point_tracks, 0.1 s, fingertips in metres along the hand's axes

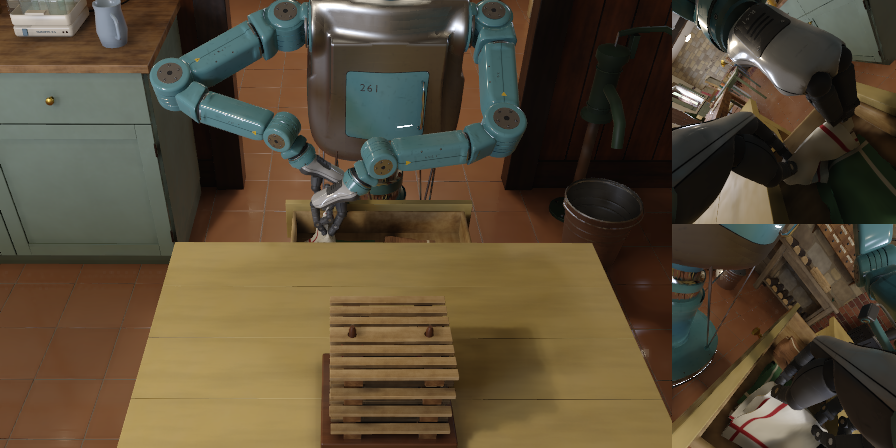R -19 -44 1631, -3 84 54, 100 2 1, 0, tips 15 40 123, 17 54 125, 6 45 63. L -18 16 1557, -2 84 54, 100 2 1, 0, tips 16 -40 123, 18 -55 124, 7 -45 63. Base. Camera 1779, 0 -78 -62
0: (328.3, 159.2, 1.565)
1: (322.9, 204.1, 1.631)
2: (331.3, 204.3, 1.631)
3 thumb: (0.015, 0.040, 0.123)
4 index: (0.017, 0.054, 0.125)
5 middle: (0.006, 0.045, 0.063)
10: (327.8, 183.6, 1.492)
11: (331.5, 230.1, 1.557)
12: (322.6, 230.0, 1.557)
13 thumb: (0.016, -0.040, 0.123)
14 index: (0.018, -0.055, 0.124)
15 middle: (0.007, -0.045, 0.063)
base: (0.000, 0.000, 0.000)

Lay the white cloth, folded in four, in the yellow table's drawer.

0: (334.2, 163.0, 1.573)
1: (328.2, 207.6, 1.638)
2: (336.6, 207.9, 1.638)
3 thumb: (0.016, 0.046, 0.121)
4 index: (0.018, 0.048, 0.122)
10: (334.5, 188.3, 1.499)
11: (337.1, 234.3, 1.564)
12: (328.3, 234.1, 1.564)
13 thumb: (0.017, -0.053, 0.119)
14 index: (0.019, -0.040, 0.118)
